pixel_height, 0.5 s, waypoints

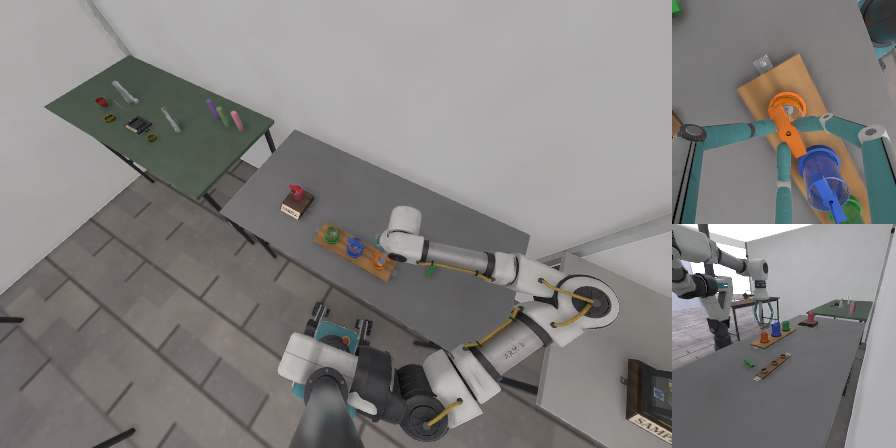R 179 833 252, 0 100 0, -100 0 -1, 22, tips 0 -15 199, 16 10 200, -15 8 199. Base. Camera 943, 0 91 42, 100 0 0

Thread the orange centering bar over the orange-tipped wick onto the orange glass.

R381256080500500500494t500501500i496498499m502499499 B500500500
